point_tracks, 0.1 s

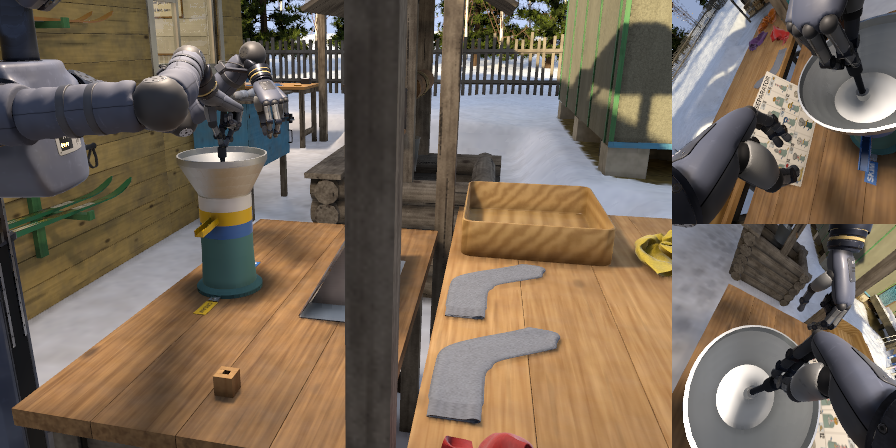R -279 -203 1459, 2 95 33, 51 -29 81, 0, tips 15 44 123, 24 50 125, 6 49 125, -10 43 56, -22 42 51. L -180 -247 1589, 6 95 32, -48 -25 84, 34, tips 15 -22 124, 23 -72 126, 6 -71 125, -10 -40 66, -21 -40 59. Base. Camera 614, -1 -96 -29
0: (217.4, 90.5, 1.420)
1: (218.7, 141.0, 1.451)
2: (224.1, 139.6, 1.467)
3: (0.015, 0.044, 0.123)
4: (0.024, 0.050, 0.125)
5: (0.006, 0.049, 0.125)
6: (-0.010, 0.043, 0.056)
7: (-0.022, 0.042, 0.051)
10: (263.6, 84.8, 1.551)
11: (263.9, 129.4, 1.612)
12: (271.8, 131.9, 1.566)
13: (0.015, -0.022, 0.124)
14: (0.023, -0.072, 0.126)
15: (0.006, -0.071, 0.125)
16: (-0.010, -0.040, 0.066)
17: (-0.021, -0.040, 0.059)
base: (0.000, 0.000, 0.000)

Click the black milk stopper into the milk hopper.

0: (216.8, 91.5, 1.420)
1: (218.2, 142.0, 1.451)
2: (223.7, 140.5, 1.467)
3: (0.017, 0.055, 0.119)
4: (0.022, 0.043, 0.122)
5: (0.005, 0.043, 0.122)
10: (263.0, 84.5, 1.550)
11: (263.4, 129.0, 1.611)
12: (271.2, 131.6, 1.565)
16: (-0.010, -0.040, 0.065)
